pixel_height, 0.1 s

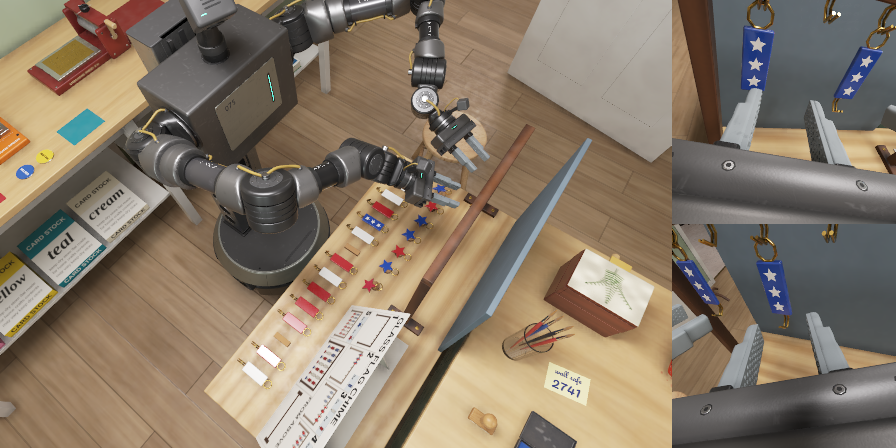R 276 855 502, 91 36 -18, -19 0 -98, 42. L 354 864 606, 65 27 -71, -74 -1 -67, 42. Base. Camera 1143, -2 90 44, 100 2 0

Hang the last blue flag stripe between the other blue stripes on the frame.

R431207261504501516500 L456172244516503514500 B500500500
